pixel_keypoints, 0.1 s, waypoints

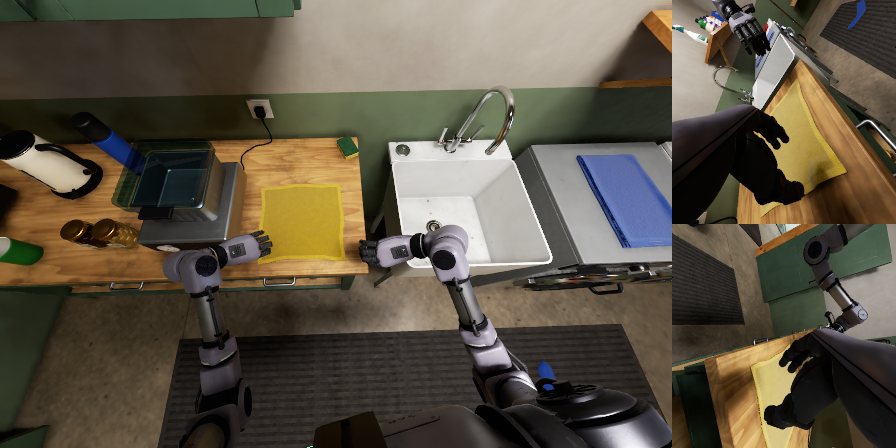R 122 79 703, -33 -12 94, -86 44 -25, 58, tips 15 11 124, 24 83 125, 5 83 125, -14 83 121, -36 83 109. L -258 84 733, -7 -3 100, -97 22 -6, 58, tips 15 -11 125, 24 -83 125, 5 -83 126, -14 -83 122, -36 -83 110. Base. Camera 1712, 0 -38 -92

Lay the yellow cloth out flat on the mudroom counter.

R561553500548529498529545502t500500500i500500499m500501499r500500500l500500500 L395551435395545446424535447t500500500i500500500m500500500r500500500l500500500 B500501499
